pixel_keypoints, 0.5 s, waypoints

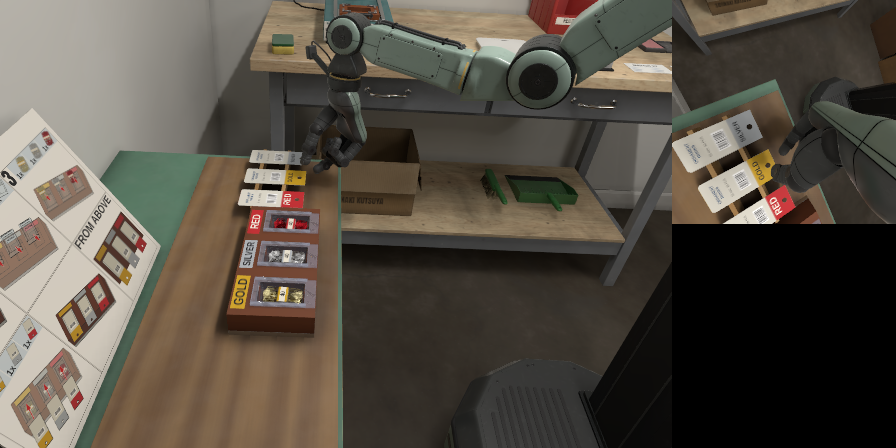R -45 -127 1057, -60 79 11, 63 39 67, 7, tips 20 37 148, 21 74 149, 8 52 88, -13 48 79. Base. Camera 613, 5 -79 -61

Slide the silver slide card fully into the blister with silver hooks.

R522341562478388561483400550t499501500i500500501m500500502r500500501 B500500500
